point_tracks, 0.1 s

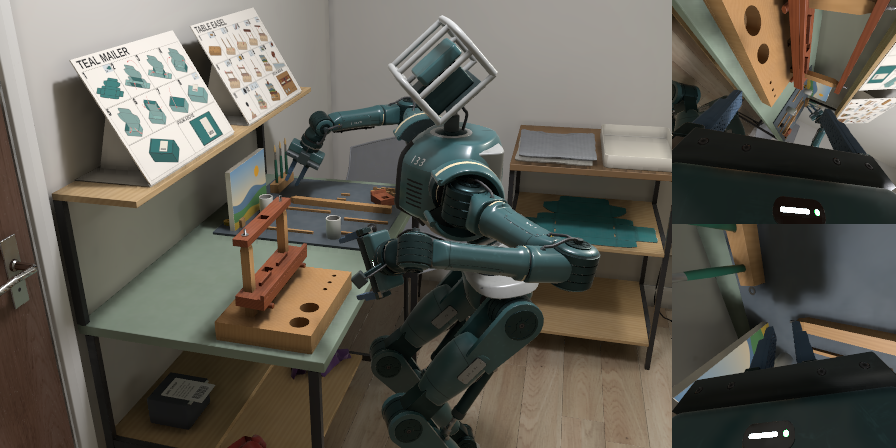R -136 -142 2261, -44 79 44, 89 45 8, 24. L 38 90 1458, -49 19 85, -30 -95 4, 110. Base. Camera 835, -3 -92 -39
0: (307.9, 146.6, 2.208)
1: (285.9, 175.1, 2.259)
2: (298.2, 181.4, 2.262)
10: (386.4, 258.2, 1.356)
11: (344.2, 236.5, 1.460)
12: (363.3, 297.2, 1.455)
base: (0.000, 0.000, 0.000)

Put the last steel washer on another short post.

0: (307.1, 148.0, 2.217)
1: (288.2, 175.8, 2.282)
2: (300.4, 181.9, 2.280)
10: (386.4, 258.2, 1.356)
11: (344.3, 236.5, 1.460)
12: (363.4, 297.3, 1.455)
